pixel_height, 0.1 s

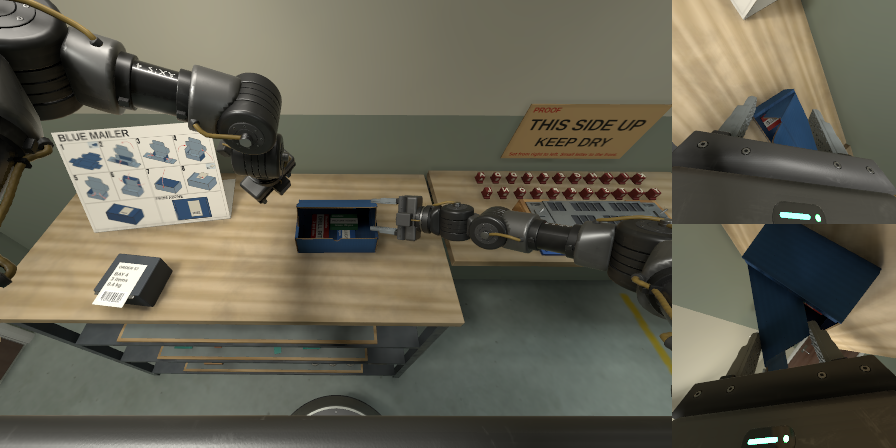R 109 585 491, -82 38 42, 0 74 -67, 65. L -144 460 474, -10 85 53, 63 -35 69, 74. Base. Head 0 52. Camera 712, 0 79 62, 100 0 0

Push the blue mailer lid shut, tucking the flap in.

R375214127500500500497 L289180259485470477510 B500500500
